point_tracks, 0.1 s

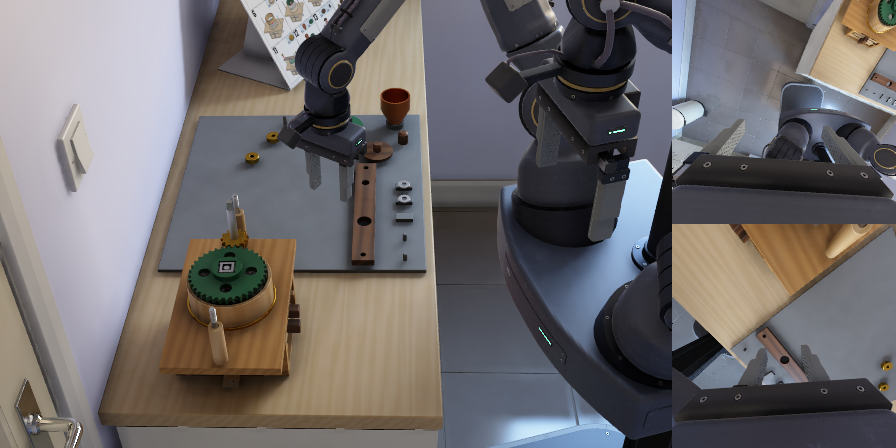R -9 -60 1486, 3 76 65, -83 -34 44, 48. L 233 -34 917, 4 76 65, -25 -62 74, 110. Base. Camera 1070, -4 -76 -65
0: (326.7, 122.7, 1.409)
1: (347.3, 192.4, 1.471)
2: (312.1, 178.5, 1.501)
10: (588.7, 83.5, 0.839)
11: (544.3, 150.9, 0.965)
12: (602.5, 229.8, 0.869)
base: (0.000, 0.000, 0.000)

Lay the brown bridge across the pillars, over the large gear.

0: (341.2, 127.2, 1.461)
1: (362.8, 191.7, 1.528)
2: (324.4, 183.4, 1.549)
10: (588.9, 83.5, 0.839)
11: (544.3, 151.0, 0.965)
12: (602.6, 229.8, 0.869)
